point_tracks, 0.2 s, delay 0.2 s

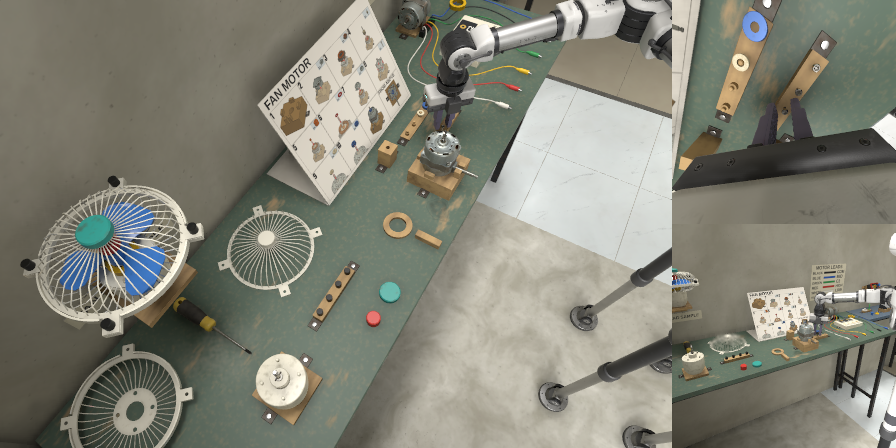R 274 -260 1142, 6 49 87, 98 -21 5, 20. Base. Camera 913, -6 -50 -87
0: (449.2, 86.2, 1.038)
1: (434.2, 123.2, 1.141)
2: (449.2, 120.2, 1.143)
base: (0.000, 0.000, 0.000)

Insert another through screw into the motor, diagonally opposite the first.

0: (449.2, 86.1, 1.038)
1: (438.0, 122.4, 1.141)
2: (445.5, 120.9, 1.142)
